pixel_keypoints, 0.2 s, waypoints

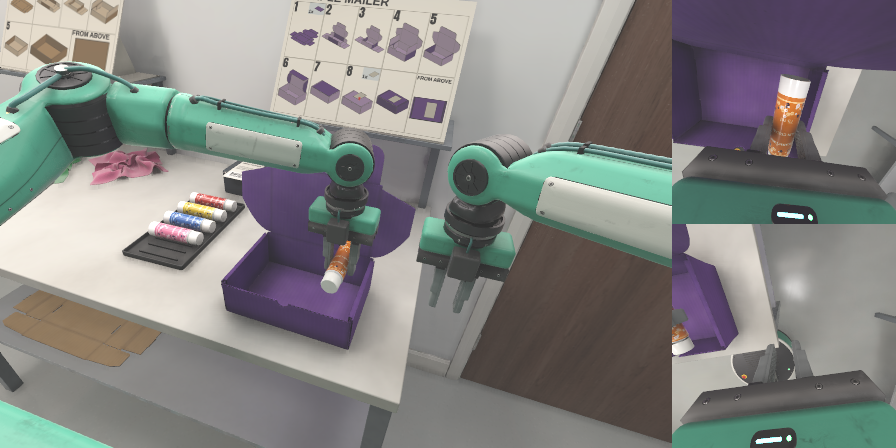R 162 112 500, -6 83 55, 95 21 -22, 24. L 8 74 618, -6 83 55, 95 22 -23, 33. Base. Camera 521, 7 -83 -55

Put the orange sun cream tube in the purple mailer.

R630512500593606500623617500 L507489519508572523498568511
